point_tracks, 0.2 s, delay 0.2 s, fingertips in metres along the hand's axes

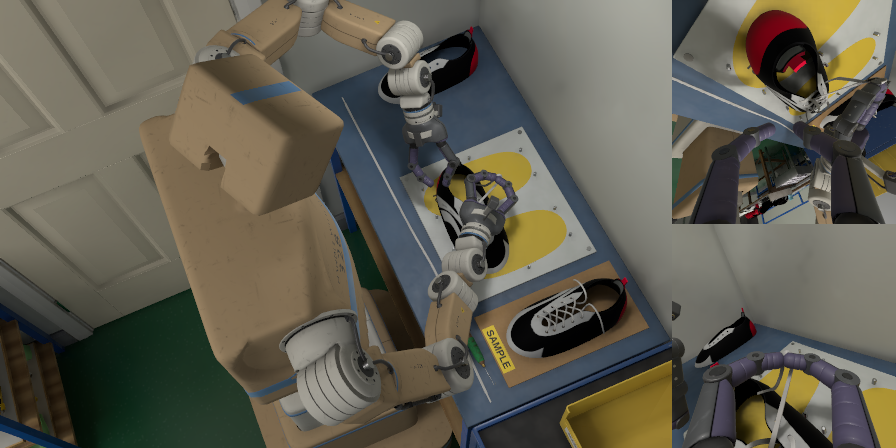R 334 -101 1698, 37 -78 51, 90 43 0, 0, tips 0 -7 130, 0 6 131. L 211 -91 1709, 29 82 50, 86 1 -51, 20, tips 0 19 146, 0 -18 146. Base. Camera 1660, -12 -41 -90
0: (480.0, 219.2, 1.637)
1: (491.7, 172.3, 1.698)
2: (500.5, 176.4, 1.698)
3 thumb: (0.000, -0.007, 0.130)
4 index: (0.000, 0.006, 0.131)
10: (422.7, 128.9, 1.649)
11: (445.2, 179.1, 1.698)
12: (427.7, 179.5, 1.719)
13 thumb: (0.000, 0.019, 0.146)
14 index: (0.000, -0.018, 0.146)
base: (0.000, 0.000, 0.000)

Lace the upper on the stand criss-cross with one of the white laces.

0: (477.9, 217.4, 1.627)
1: (487.3, 171.4, 1.694)
2: (496.9, 173.0, 1.688)
3 thumb: (0.000, -0.002, 0.127)
4 index: (0.000, -0.002, 0.125)
10: (422.8, 128.9, 1.649)
11: (445.4, 179.0, 1.698)
12: (427.8, 179.5, 1.719)
13 thumb: (0.000, 0.018, 0.146)
14 index: (0.000, -0.017, 0.147)
